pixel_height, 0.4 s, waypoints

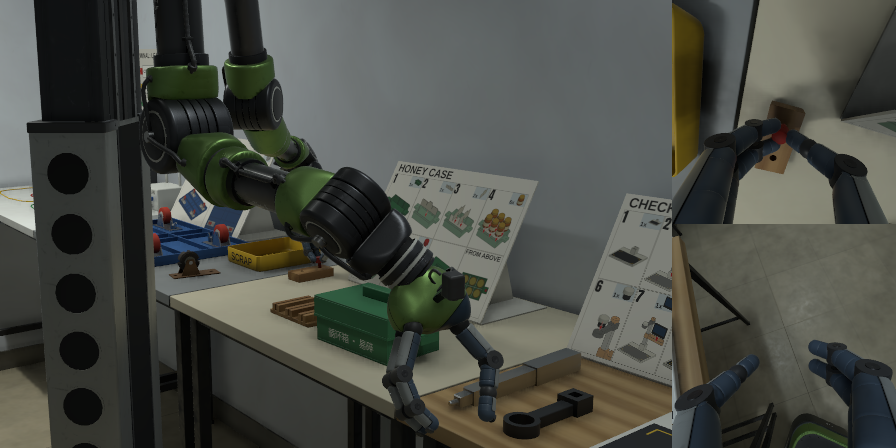R 119 355 819, 20 86 -48, -92 0 -38, 53, tips 0 -36 146, 12 35 147, -12 34 147. L -39 459 1956, -1 100 0, 74 1 -67, 4, tips 0 10 143, 12 -12 146, -12 -10 146. Base. Camera 507, 0 19 98, 100 0 0

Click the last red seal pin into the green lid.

R454412151500500500499t500500500i500501500m500501500 L338248097501520501496t500477487i500523489m500522489 B500500500
